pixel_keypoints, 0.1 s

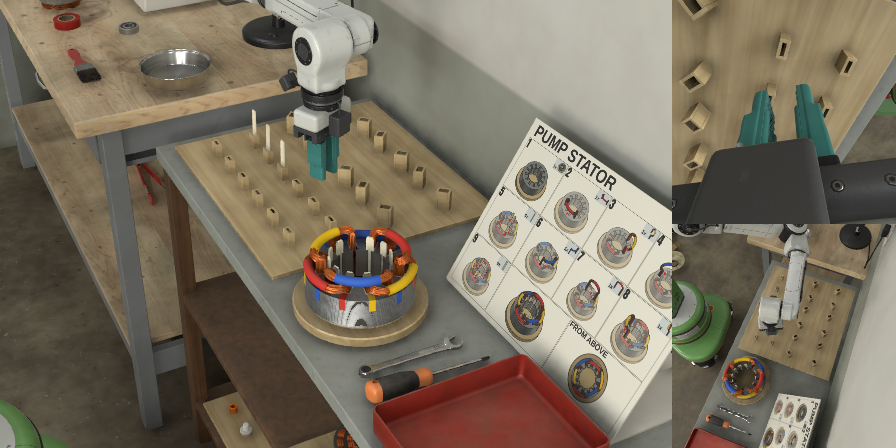R -21 -95 1739, 1 84 55, -62 44 -65, 21. Base. Camera 1007, -1 -84 -55

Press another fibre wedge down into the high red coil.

R468299533479385531461397533
